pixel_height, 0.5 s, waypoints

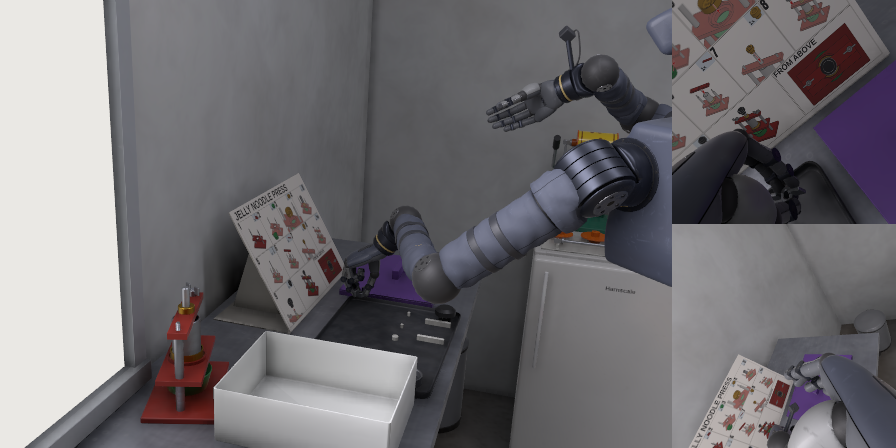R 357 208 1541, -92 38 -6, 6 30 95, 96, tips 15 -12 123, 21 106 124, 4 106 125, -13 107 122, -28 104 102. L 85 663 1592, 0 100 0, 93 0 -36, 7, tips 15 -35 124, 24 -57 125, 6 -59 125, -10 -40 58, -21 -40 53. Base. Camera 711, 1 30 95, 100 -4 0

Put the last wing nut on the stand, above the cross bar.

R496108504t500500500 L350274118500500500493t502483494i498508497m500509496r499498498l500500499 B500500500
